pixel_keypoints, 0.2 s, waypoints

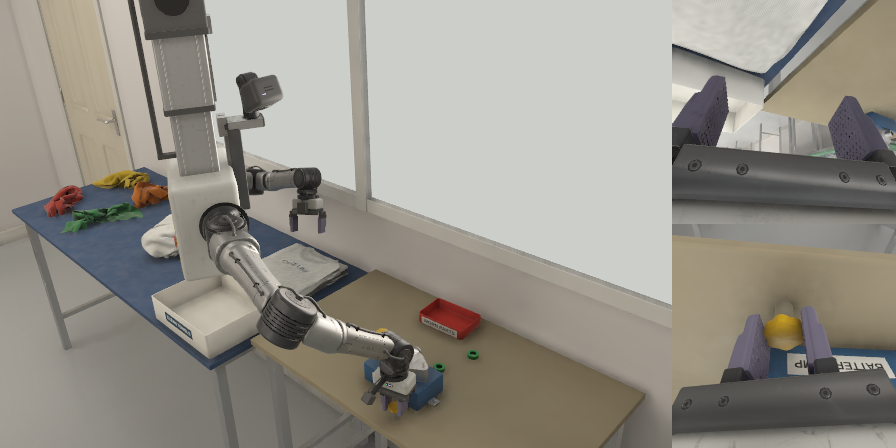R 148 456 1604, 6 89 45, -85 -19 49, 32. L -97 16 2185, 0 99 12, 91 5 -42, 94. Base. Camera 1173, -6 -89 -45

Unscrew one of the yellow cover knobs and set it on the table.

R557712500569775498546763502 L471453500486507500456504500 B500500500
